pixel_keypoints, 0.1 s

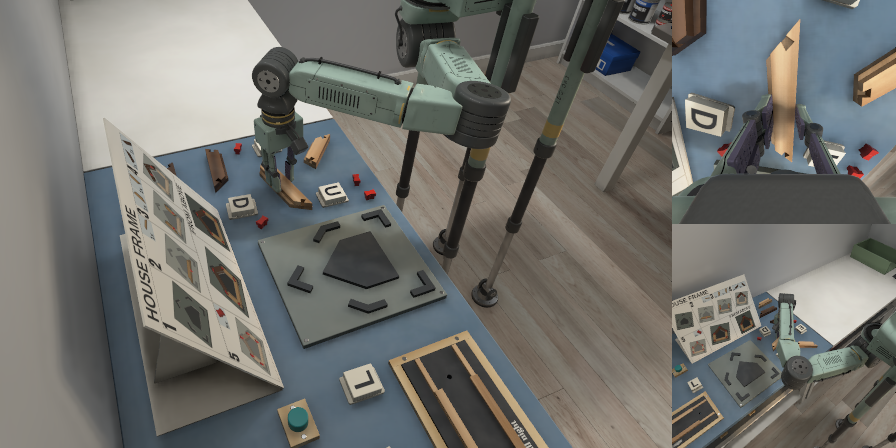R -116 -101 1099, -4 70 72, 80 -41 44, 27. Base. Camera 755, 4 -70 -72

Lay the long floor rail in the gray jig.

R443356496440428502449423491 B500500500
